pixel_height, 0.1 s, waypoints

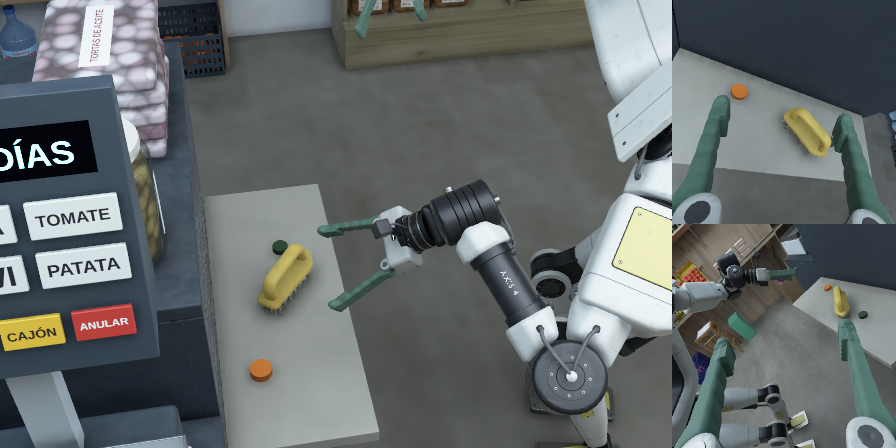R 108 925 1588, -11 26 -96, -87 43 22, 124. L -10 1071 1024, -81 58 9, -14 -35 93, 124. Camera 1292, 0 69 73, 100 0 0

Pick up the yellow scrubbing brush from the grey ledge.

R389021367500500500500 L328264214504496495500
